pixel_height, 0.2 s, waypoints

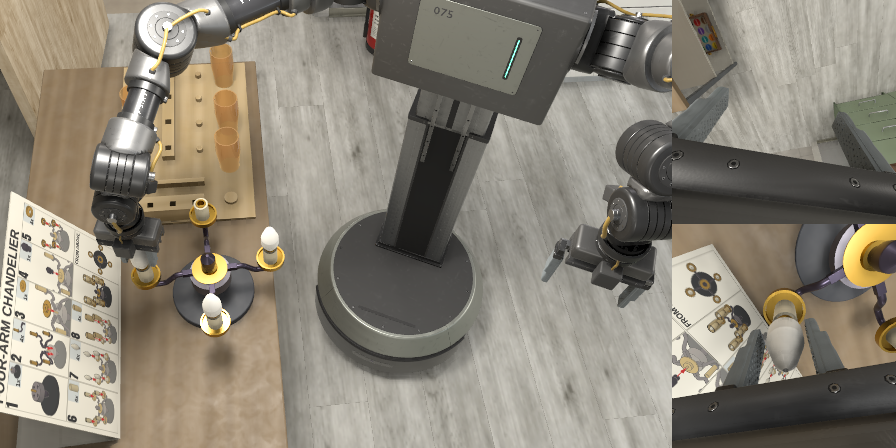R -304 1172 640, 0 100 0, 99 0 -12, 44. L 448 925 479, 0 100 0, 94 0 -34, 110. Base. Camera 1369, 5 85 53, 100 -6 0

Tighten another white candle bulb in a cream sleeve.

R139257197500448500500 L585285444 B500500500
